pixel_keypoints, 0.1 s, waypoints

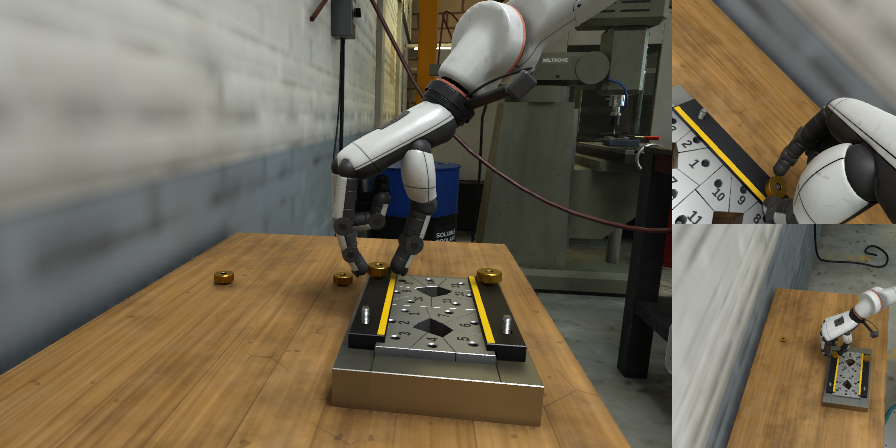R 50 42 628, -3 98 20, -100 -1 -9, 15, tips 21 40 176, 26 89 178, 9 63 98, -14 59 88, -30 58 80. Base. Camera 243, 1 -98 -20

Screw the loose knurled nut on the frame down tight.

R545403501549551499531551501t482509500i516491500m500500500r500500499l500500500 B501500500
